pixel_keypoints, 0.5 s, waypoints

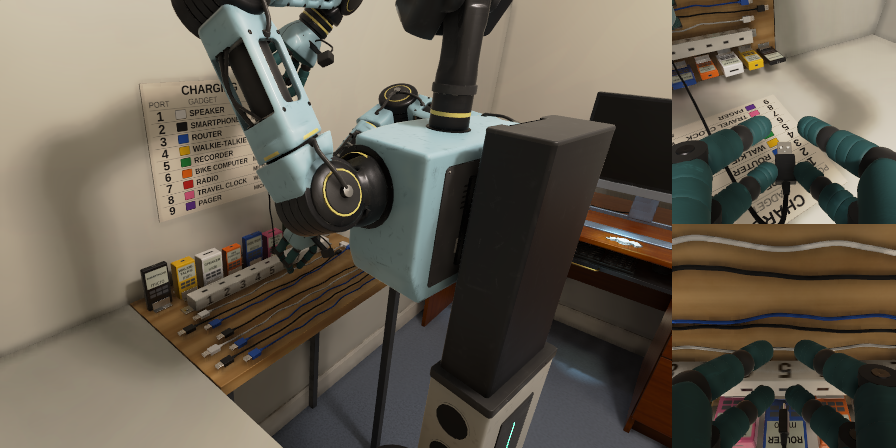R -109 91 1002, -35 70 62, -66 29 -70, 13, tips 19 -15 131, 19 15 131, -19 9 131, -19 -15 131. L -132 -255 781, -64 72 25, -55 -21 -81, 17, tips 19 17 131, 19 -16 131, -19 -12 130, -19 15 131. Base. Camera 579, 5 -91 -42

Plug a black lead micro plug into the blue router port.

R470503500460549502448559497t500500500i500499500m500501500r500500500 L469219500422290497437306503t500499500i500500500m500512494r500487495 B500500500
